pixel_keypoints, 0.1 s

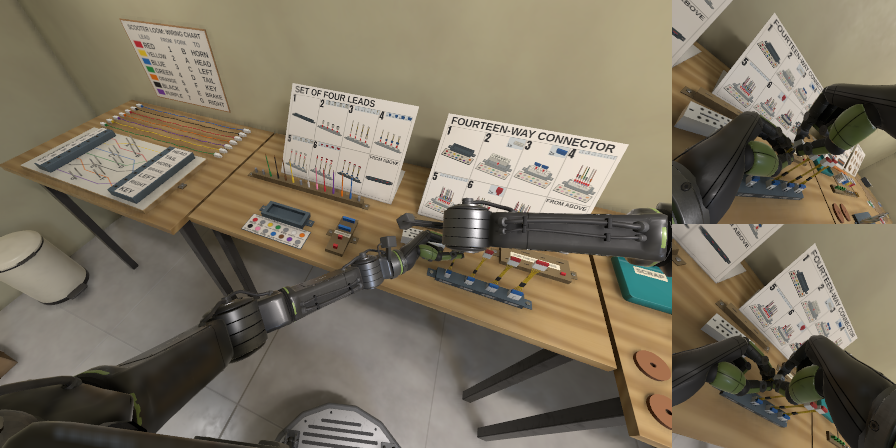R 286 45 604, 31 62 72, 40 -77 50, 0, tips 17 37 124, 16 54 125, 6 45 63, -10 43 56, -22 42 51. L 286 68 630, 96 24 -15, -28 73 -63, 0, tips 16 -42 124, 24 -52 125, 7 -51 125, -10 -43 56, -22 -41 51. Base. Head 6 49. Camera 1427, 0 -66 -75

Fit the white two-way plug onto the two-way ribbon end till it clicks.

R628476497626534497627523497t499511497i502488496m500500500r500500500l500500500 L567522503618546504618536504t500494498i499502499m499503498r500500500l500500500 B500500500
